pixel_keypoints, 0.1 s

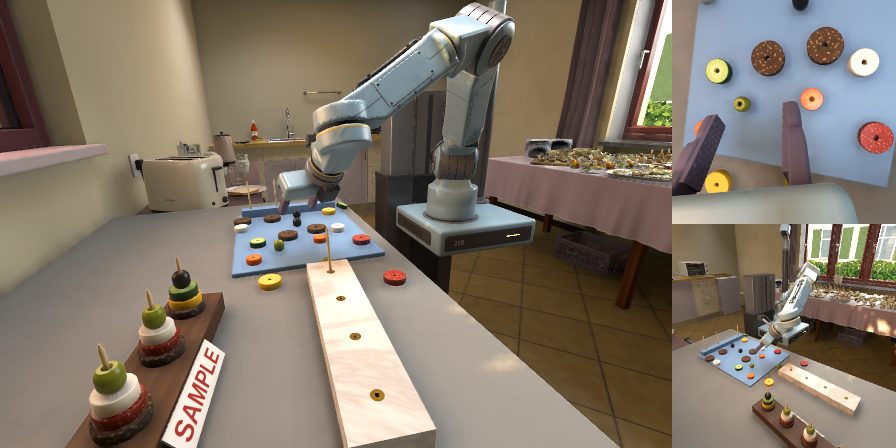R -53 -43 641, -33 54 77, 84 -21 50, 54. Camera 269, -4 -95 -32

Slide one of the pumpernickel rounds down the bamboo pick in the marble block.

R482425567451483562482474557
